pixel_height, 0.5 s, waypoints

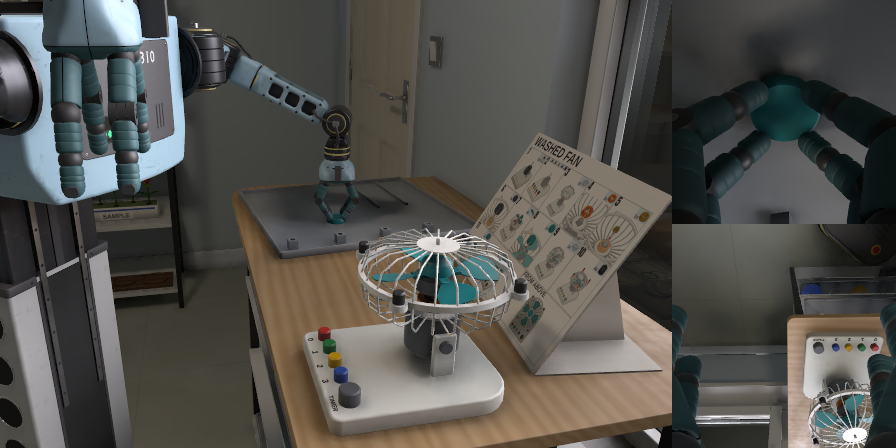R -180 112 459, 0 100 0, -23 0 97, 112, tips 19 -66 131, 19 66 131, -19 66 131, -19 -66 131. L 6 455 1322, 0 100 0, 100 0 7, 18, tips 19 17 130, 19 -17 130, -19 -17 130, -19 18 130. Base. Camera 483, 0 34 94, 100 -1 0

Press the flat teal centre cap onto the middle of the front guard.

R111155371i500500500 L342198082501514500484t499493498i500511496m500512496r500488496 B500500500
